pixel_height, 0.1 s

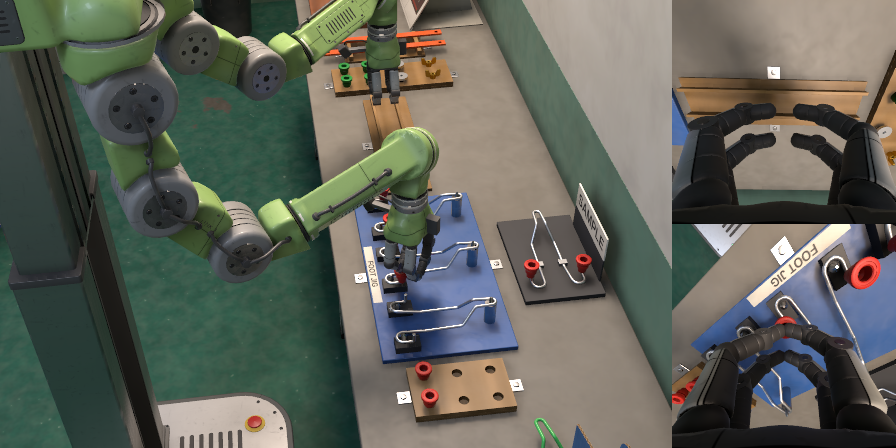R 80 1110 1178, 1 100 1, 49 -2 87, 0, tips 18 -5 142, 18 7 143, -18 6 145, -18 -6 145. L 53 1070 1666, 0 100 0, -10 0 100, 16, tips 19 16 130, 18 -16 131, -18 -16 131, -18 16 131. Base. Camera 1179, -3 65 76, 100 4 0

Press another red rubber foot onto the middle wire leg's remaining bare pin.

R406276051499500501500t500500502i500497500m500495498r500505498 L383097109500500500500t500501500i500500500m500500500r500500500 B500500500
